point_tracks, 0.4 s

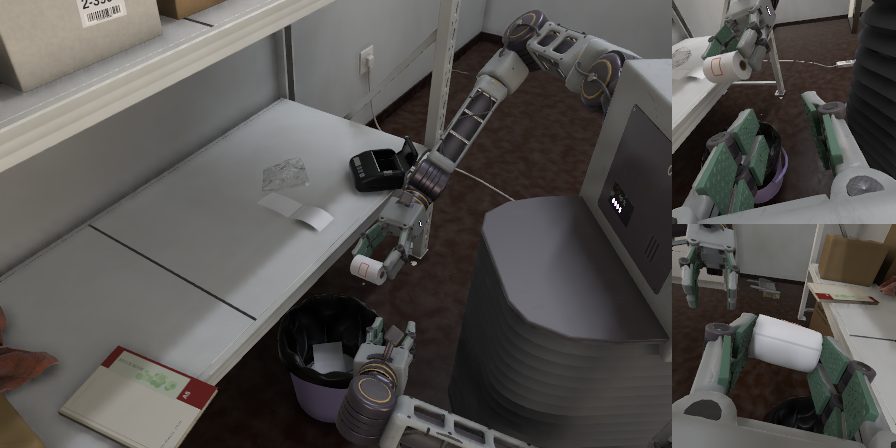R 81 76 1161, -54 74 -40, -79 -26 56, 64. L 105 203 1028, 27 -28 92, 96 8 -25, 47. Camera 1357, 0 -76 -65
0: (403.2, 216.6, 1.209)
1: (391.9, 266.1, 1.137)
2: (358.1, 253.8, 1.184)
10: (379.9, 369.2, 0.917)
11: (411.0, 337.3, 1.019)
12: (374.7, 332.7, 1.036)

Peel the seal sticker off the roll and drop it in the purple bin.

0: (422.3, 225.7, 1.211)
1: (420.7, 272.4, 1.128)
2: (386.4, 263.4, 1.155)
10: (360.3, 326.5, 0.948)
11: (402.6, 306.5, 1.039)
12: (369.4, 296.0, 1.065)
